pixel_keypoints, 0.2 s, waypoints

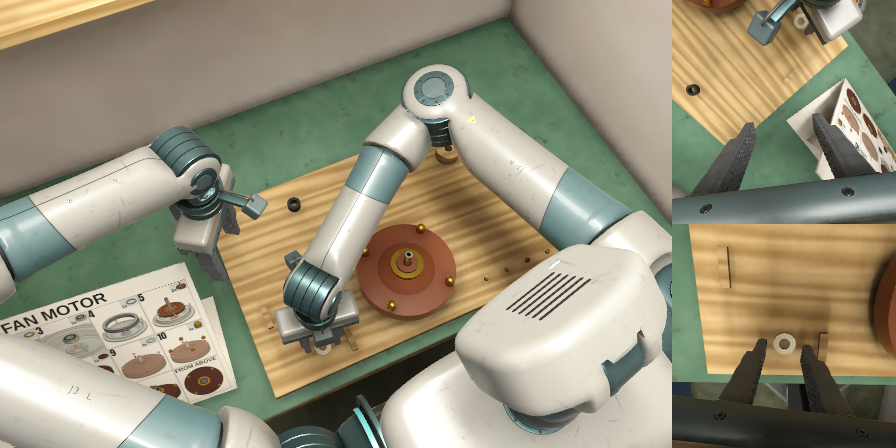R -26 214 1096, 3 45 89, 96 -26 11, 44. L -178 44 962, 3 46 89, -17 88 -45, 72. Base. Camera 1128, -3 -45 -89

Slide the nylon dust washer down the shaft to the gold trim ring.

R481644504468681504501667504 L373487500382578500396502500 B500500500
